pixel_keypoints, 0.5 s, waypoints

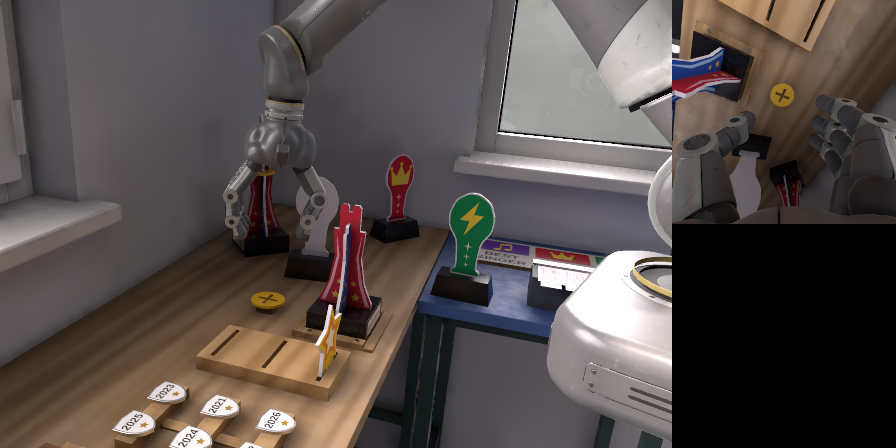R -104 1 970, -13 95 29, -99 -10 -9, 77, tips 0 -51 176, 30 50 178, 0 49 178, -30 49 178. Camera 473, 5 -95 -32

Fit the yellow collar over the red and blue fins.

R437478528459586513405567549t500500500i500500500m500500500r500500500
